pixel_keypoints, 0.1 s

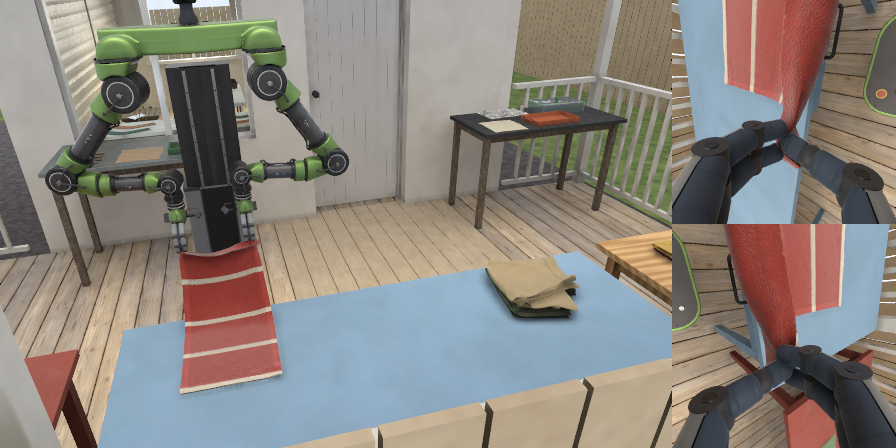R -541 86 1694, 17 97 -18, 17 -21 -96, 0, tips 0 -2 140, 12 2 143, -12 6 145. L -312 51 1744, 18 97 -18, -16 21 97, 0, tips 0 6 142, 12 -6 145, -12 -6 145. Base. Camera 1857, -4 -89 -45

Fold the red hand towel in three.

R342487499t500514492i500488493m500484491 L409473499413522502413520496t500482490i500515492m500515493 B500500500
